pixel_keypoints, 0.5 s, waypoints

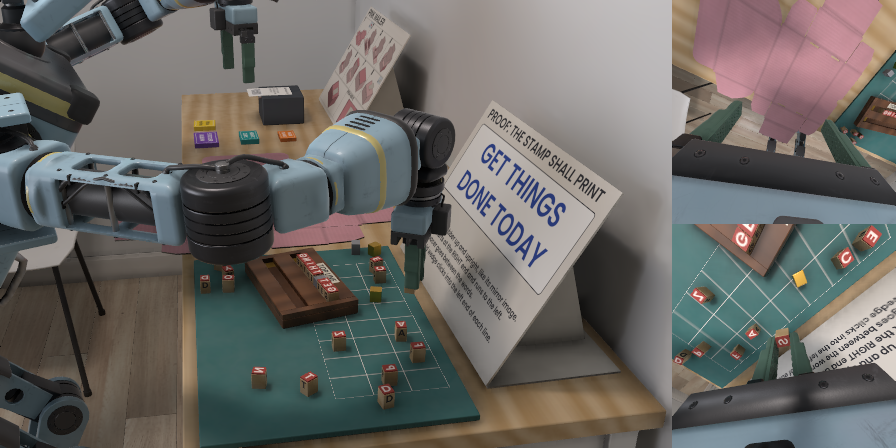R 113 75 1131, 0 91 42, 32 -40 86, 17. L -184 -291 1477, -1 91 41, 42 38 -83, 110. Base. Camera 620, 1 -91 -41

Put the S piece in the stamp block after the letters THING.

R527436550532551552519539544 L399171500
